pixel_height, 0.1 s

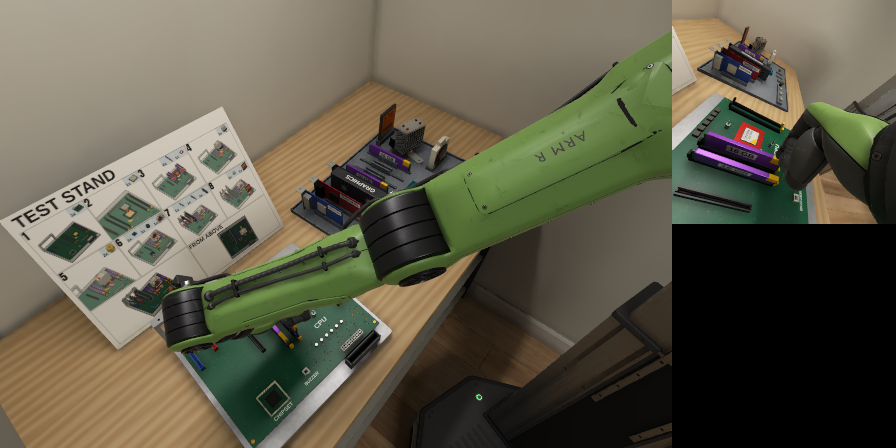R -88 634 301, 9 99 8, 81 -12 57, 0, tips 21 43 81, 18 46 124, 6 43 75, -10 40 66. Base. Camera 730, 0 78 63, 100 0 0

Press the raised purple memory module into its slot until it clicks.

R290321088500496502500t500501500i500502501m500501500r500500500 B500500500
